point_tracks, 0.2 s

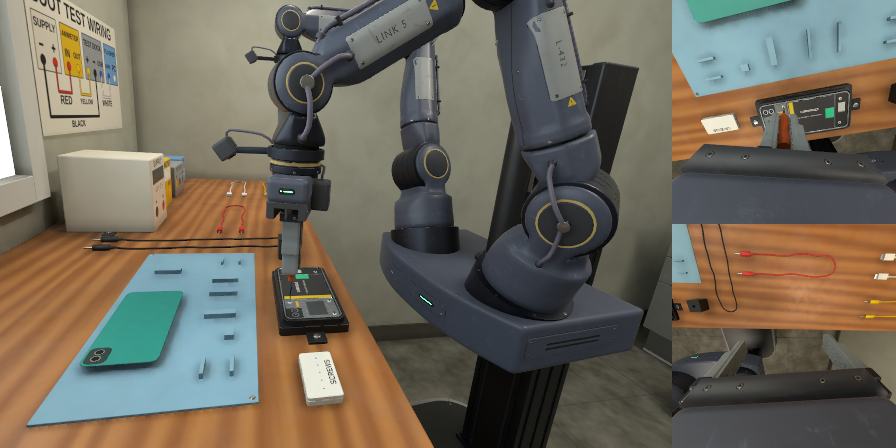R -123 -250 909, -7 96 27, -32 -28 90, 110. L -60 51 490, -7 96 27, 6 -27 96, 14. Camera 1085, 7 -96 -27
0: (287.2, 70.9, 0.876)
1: (291.0, 123.5, 0.850)
2: (280.6, 121.9, 0.968)
10: (294.4, 171.8, 0.457)
11: (292.7, 256.4, 0.506)
12: (288.4, 265.6, 0.474)

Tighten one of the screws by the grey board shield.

0: (287.2, 71.0, 0.876)
1: (291.0, 123.5, 0.850)
2: (280.6, 121.9, 0.968)
10: (293.8, 173.0, 0.458)
11: (294.4, 259.7, 0.499)
12: (285.8, 264.4, 0.482)
